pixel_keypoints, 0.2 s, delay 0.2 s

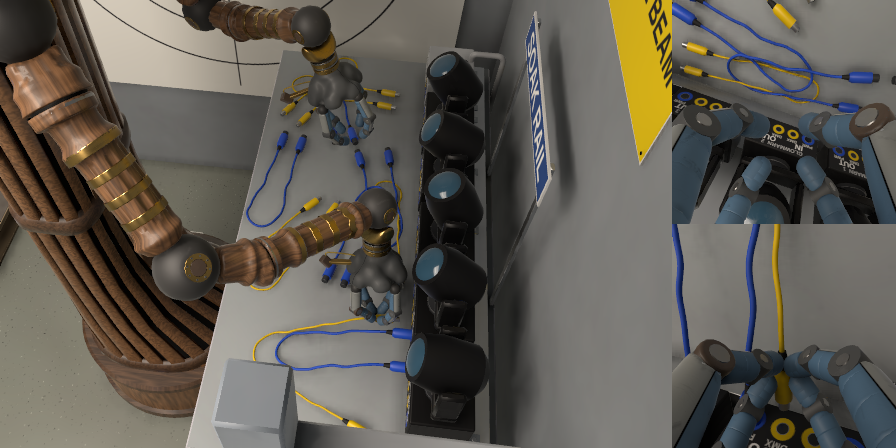R 91 201 1466, 3 82 57, 78 -38 50, 12, tips 0 -14 175, 12 2 176, 3 17 176, -20 -3 176. L 37 -221 1533, 31 65 70, -78 -25 58, 43, tips 0 32 179, 31 0 178, 0 -31 178, -31 0 179. Base. Camera 1391, 2 -57 -82

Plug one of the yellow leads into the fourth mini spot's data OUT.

R538569499535634502541629498t500504498i492498495m496493496r509503495 L499298500505356499524361501t500500500i500500500m500500500r499500500 B500500500
